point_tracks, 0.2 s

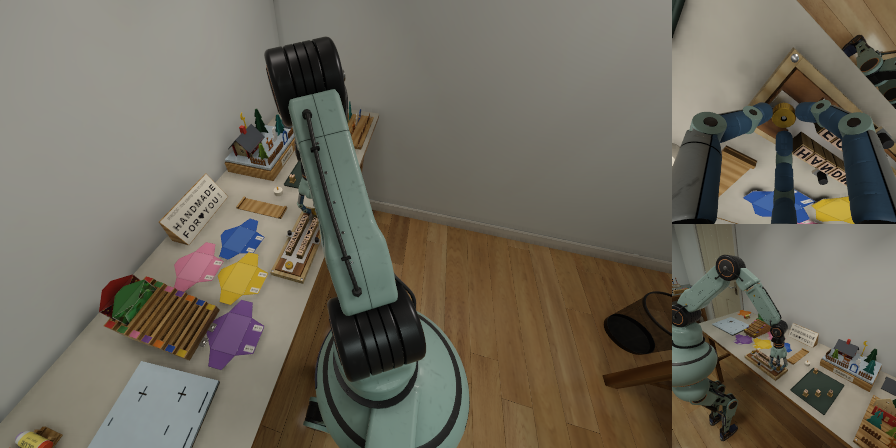R -77 -56 917, 0 63 77, -12 77 -63, 26, tips 0 -21 147, 19 10 147, -18 10 147. Base. Head -73 51. Camera 728, 0 -64 -77
0: (311.3, 182.0, 0.825)
1: (314.7, 202.8, 0.932)
2: (312.4, 212.2, 0.903)
3: (0.000, -0.021, 0.147)
4: (0.019, 0.010, 0.147)
5: (-0.018, 0.010, 0.147)
base: (0.000, 0.000, 0.000)
head: (-1.279, 0.882)

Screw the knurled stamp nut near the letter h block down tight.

0: (311.4, 182.0, 0.825)
1: (314.8, 202.8, 0.932)
2: (312.5, 212.2, 0.903)
4: (0.019, 0.011, 0.147)
5: (-0.018, 0.011, 0.147)
head: (-1.277, 0.882)
